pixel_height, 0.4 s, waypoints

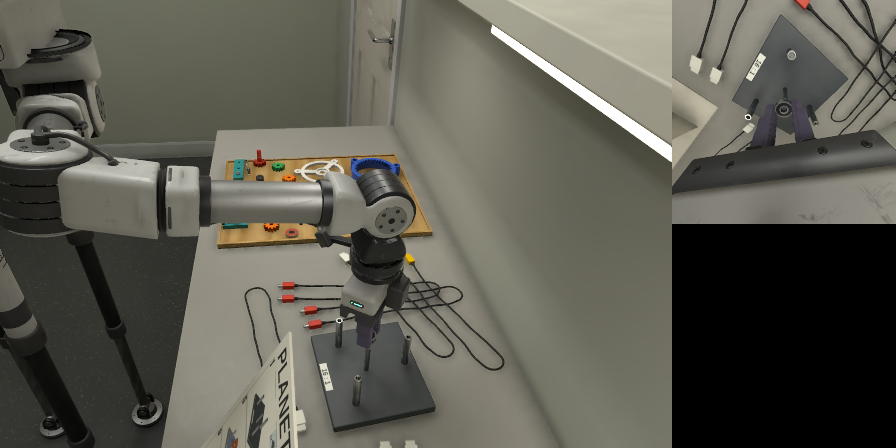R 60 540 477, -1 100 0, 45 0 89, 21. Base. Camera 641, 1 59 81, 100 -2 0

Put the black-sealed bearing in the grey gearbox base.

R368334095500500500479 B500500500
